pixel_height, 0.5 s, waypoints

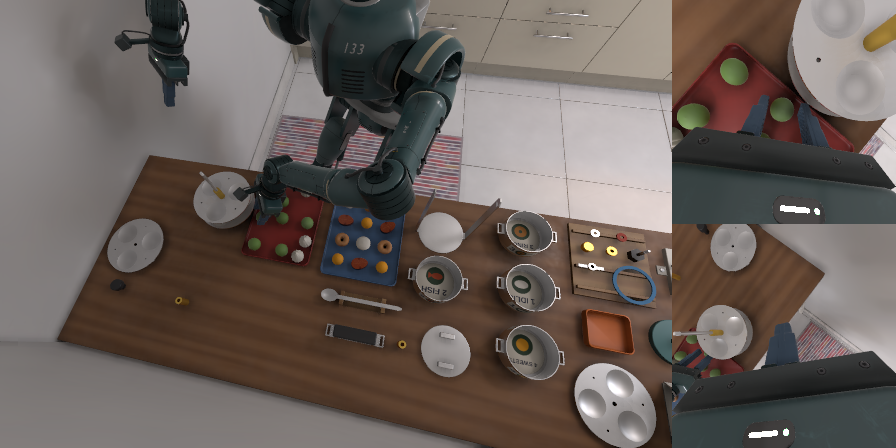R -469 589 594, -40 86 -31, -61 1 80, 0. L -268 792 357, -47 87 -15, -29 1 96, 42. Base. Camera 833, -5 93 37, 100 6 0

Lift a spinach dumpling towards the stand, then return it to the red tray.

R168100244 L259214034500500500488 B500500500
